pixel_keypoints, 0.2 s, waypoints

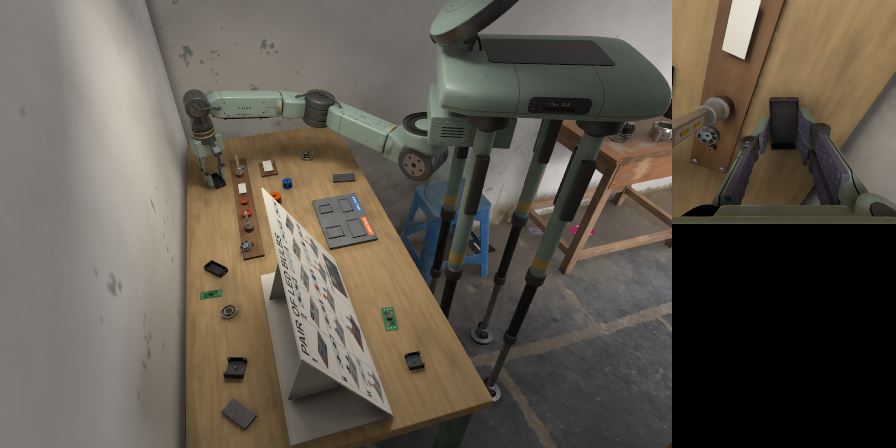R -390 -154 1344, 3 76 66, -79 42 -45, 33. Base. Camera 1657, -3 -76 -65

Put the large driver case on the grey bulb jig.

R374372485388418484376425487 B500500500
